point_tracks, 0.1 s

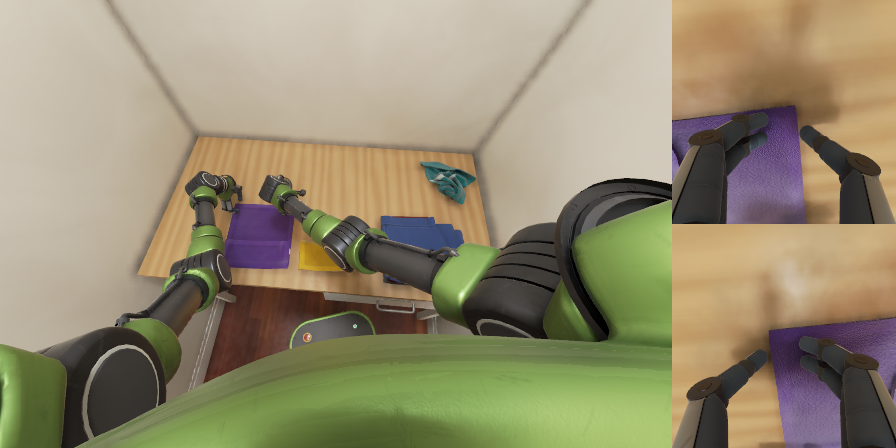R -195 -74 1003, 0 44 90, -5 90 -44, 35, tips 0 -27 145, 12 25 147, -12 25 147. L -408 -83 1007, 0 44 90, 26 -87 42, 34, tips 0 26 145, 12 -25 147, -12 -25 146. Base. Head -12 64. Camera 1722, 0 -44 -90
0: (282.0, 188.6, 0.895)
1: (288.5, 199.3, 1.015)
2: (286.8, 210.8, 0.991)
3: (0.000, -0.027, 0.145)
4: (0.012, 0.025, 0.147)
5: (-0.012, 0.025, 0.147)
10: (224.4, 186.2, 0.899)
11: (238.9, 197.4, 1.018)
12: (233.3, 208.4, 0.995)
13: (0.000, 0.026, 0.145)
14: (0.012, -0.025, 0.147)
15: (-0.012, -0.025, 0.146)
base: (0.000, 0.000, 0.000)
head: (-0.211, 1.116)

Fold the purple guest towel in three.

0: (283.1, 190.2, 0.906)
1: (289.4, 200.6, 1.026)
2: (287.7, 212.0, 1.003)
3: (0.000, -0.026, 0.145)
10: (226.0, 188.1, 0.910)
11: (240.2, 199.0, 1.029)
12: (234.6, 209.8, 1.006)
13: (0.000, 0.026, 0.146)
